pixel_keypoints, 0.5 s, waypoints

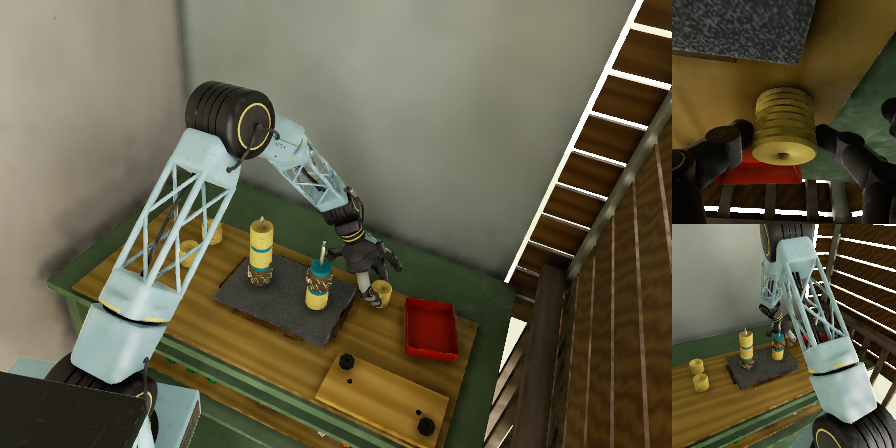R 118 178 1393, 39 80 45, 32 -57 76, 51, tips 0 -38 175, 30 94 176, 0 36 178, -30 94 176. Camera 1062, 12 -76 -64

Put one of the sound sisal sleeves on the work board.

R526544499539611497546581502t500493500i500508496m500506500r500508496
